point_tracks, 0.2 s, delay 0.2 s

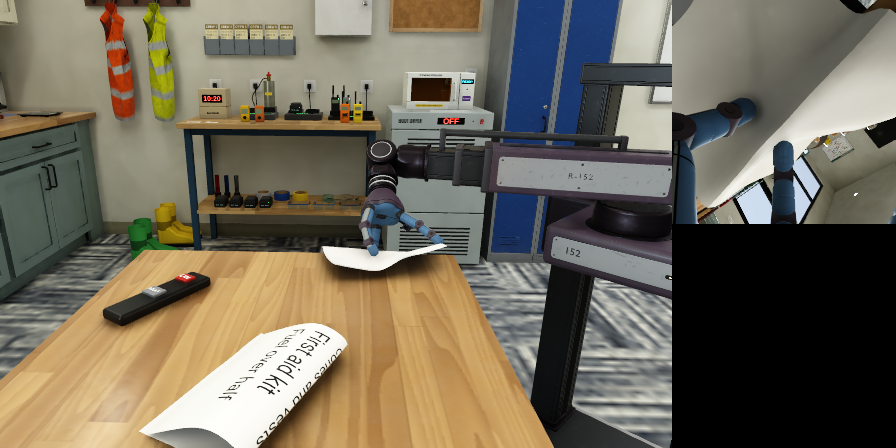R 92 59 979, -5 83 -56, 25 -53 -81, 96, tips 0 -34 146, 97 56 127, -20 11 146. Camera 1260, 1 -95 -31
0: (381.4, 204.2, 1.046)
1: (372.2, 266.5, 1.026)
2: (391.3, 238.1, 0.932)
3: (0.000, -0.034, 0.146)
4: (0.097, 0.056, 0.127)
5: (-0.020, 0.011, 0.146)

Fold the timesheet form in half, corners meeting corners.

0: (380.9, 204.6, 1.046)
1: (373.0, 265.3, 1.020)
2: (389.4, 240.8, 0.939)
5: (-0.015, 0.002, 0.146)
